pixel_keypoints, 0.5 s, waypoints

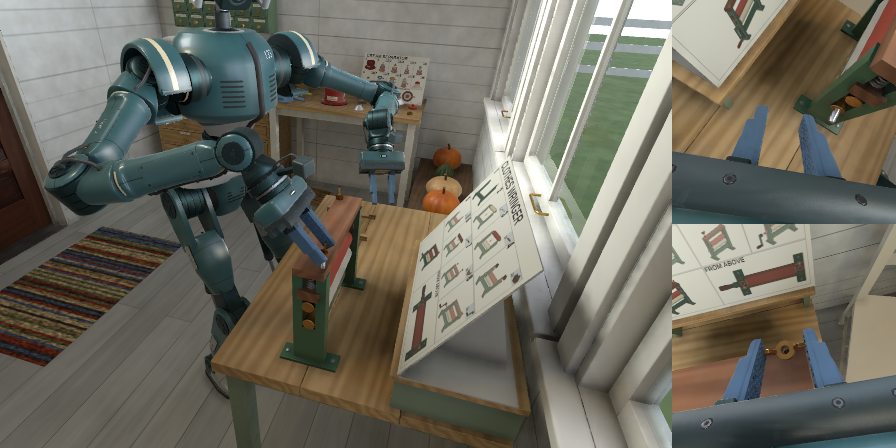R -22 42 650, 60 76 25, -28 49 -83, 39. L 119 -62 981, 3 99 -15, -100 1 -9, 32. Base. Camera 1360, 4 -86 -51

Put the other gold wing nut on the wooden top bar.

R441464513490534506481557519 L543394499535462500556462499 B500500500
